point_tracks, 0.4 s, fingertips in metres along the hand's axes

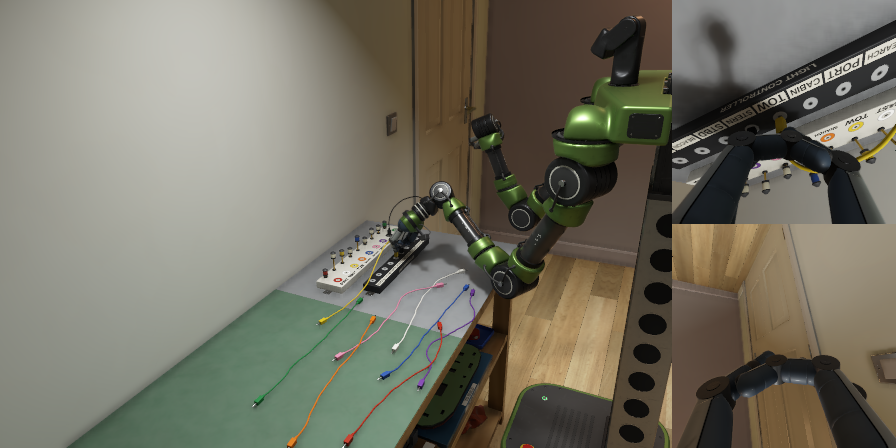R 567 -307 2066, -12 18 98, -99 3 -13, 0, tips 0 -17 145, 12 -21 97, -12 20 147. L 207 82 1744, -31 76 56, -85 4 -53, 0, tips 0 6 143, 12 21 98, -12 -8 146. Base. Camera 1624, -7 -92 -39
0: (490.5, 135.2, 1.949)
1: (480.4, 145.7, 2.068)
2: (475.6, 145.7, 2.065)
3 thumb: (0.000, -0.017, 0.145)
4 index: (0.012, -0.021, 0.097)
5 middle: (-0.012, 0.020, 0.147)
10: (411.2, 220.1, 1.676)
11: (394.6, 247.8, 1.739)
12: (399.3, 247.4, 1.749)
13 thumb: (0.000, 0.006, 0.143)
14 index: (0.012, 0.021, 0.098)
15 middle: (-0.012, -0.008, 0.146)
base: (0.000, 0.000, 0.000)

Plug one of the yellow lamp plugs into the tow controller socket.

0: (490.5, 135.2, 1.949)
1: (480.4, 145.6, 2.067)
2: (475.6, 145.7, 2.065)
5 middle: (-0.012, 0.019, 0.146)
10: (411.4, 222.3, 1.679)
11: (394.9, 250.0, 1.741)
12: (399.6, 249.6, 1.752)
13 thumb: (0.000, -0.005, 0.138)
15 middle: (-0.012, 0.010, 0.137)
